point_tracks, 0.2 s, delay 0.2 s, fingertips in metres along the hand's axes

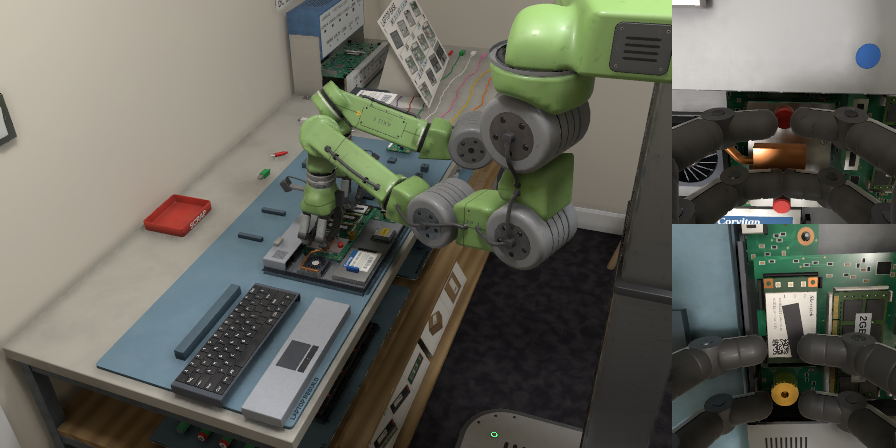R 30 -46 1594, 15 84 52, -41 53 -74, 15, tips 18 -16 131, 18 15 131, -18 16 130, -18 -15 130. L -30 36 1468, 0 82 58, 40 -53 75, 6, tips 20 10 131, 18 -11 131, -18 -5 128, -18 5 129. Base. Camera 1726, -6 -83 -55
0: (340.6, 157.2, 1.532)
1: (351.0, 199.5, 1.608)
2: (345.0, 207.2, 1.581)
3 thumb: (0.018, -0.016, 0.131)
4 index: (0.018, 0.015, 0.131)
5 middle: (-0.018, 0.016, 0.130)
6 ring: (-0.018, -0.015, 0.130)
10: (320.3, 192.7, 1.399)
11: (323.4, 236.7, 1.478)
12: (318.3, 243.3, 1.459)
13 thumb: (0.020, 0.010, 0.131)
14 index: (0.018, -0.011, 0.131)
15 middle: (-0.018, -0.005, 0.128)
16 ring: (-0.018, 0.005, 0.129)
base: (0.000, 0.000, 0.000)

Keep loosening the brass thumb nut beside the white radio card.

0: (343.0, 156.0, 1.538)
1: (353.3, 198.2, 1.613)
2: (347.4, 205.9, 1.587)
3 thumb: (0.018, -0.016, 0.130)
4 index: (0.018, 0.016, 0.131)
5 middle: (-0.018, 0.015, 0.130)
6 ring: (-0.018, -0.015, 0.131)
10: (320.1, 192.7, 1.399)
11: (322.5, 237.2, 1.477)
12: (318.2, 242.8, 1.461)
13 thumb: (0.019, 0.011, 0.131)
14 index: (0.018, -0.011, 0.132)
